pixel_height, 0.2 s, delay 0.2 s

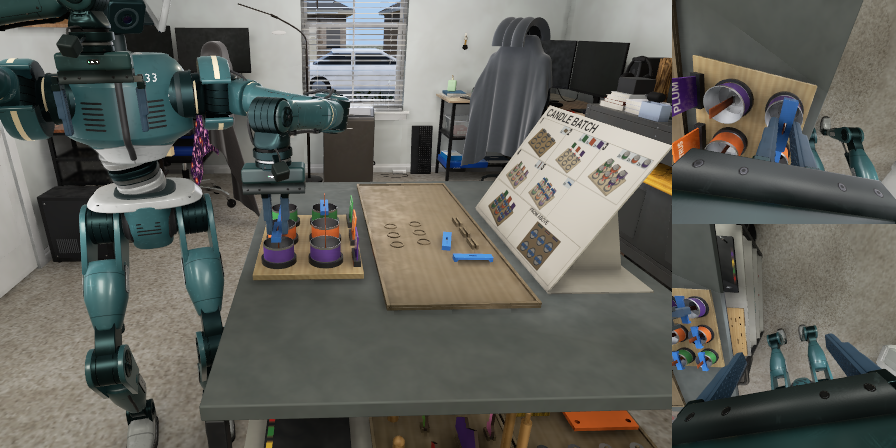R -396 155 813, 0 100 0, -95 0 -31, 110. L -110 345 814, 1 100 0, -100 1 -4, 17. Base. Camera 430, 0 38 92, 100 0 0

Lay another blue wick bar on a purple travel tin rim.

R107125275 L276230076500500500491 B500500500
